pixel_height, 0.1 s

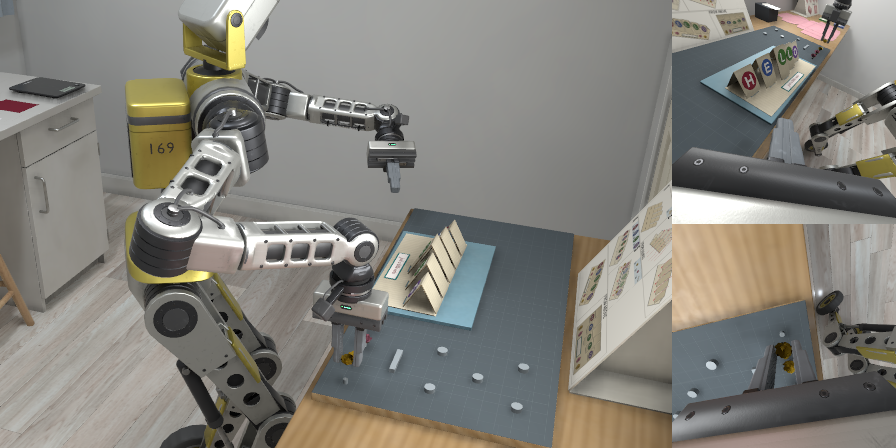R 44 752 1051, 0 100 0, -95 0 31, 23. L 159 708 1653, 7 47 -88, -100 0 -8, 0. Base. Camera 817, 1 44 90, 100 -3 0

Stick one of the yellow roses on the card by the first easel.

R353332081500500500497 L394185108 B500500500
